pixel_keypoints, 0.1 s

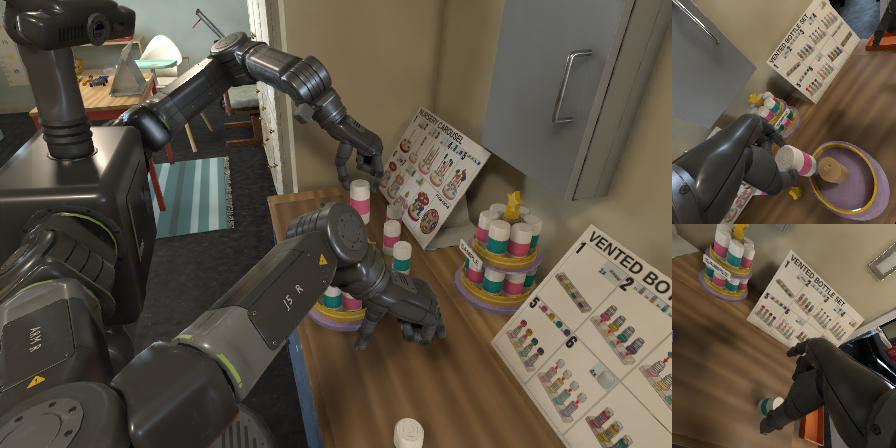R 94 162 605, 2 84 54, 99 -10 13, 72, tips 15 -12 123, 15 106 123, 6 43 75, -10 40 66, -21 39 59. L 50 -77 844, 2 85 53, -98 -9 17, 22, tips 15 -20 124, 15 -70 125, 7 -45 63, -10 -42 56, -22 -42 51. Base. Camera 675, -2 -85 -53

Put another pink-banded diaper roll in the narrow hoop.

R570569501535674501594661501t500500500i500500500m500500500r500500500l500500500 L525378525517461519530463522t501487497i502514497m500500500r499500501l501501501 B500500500
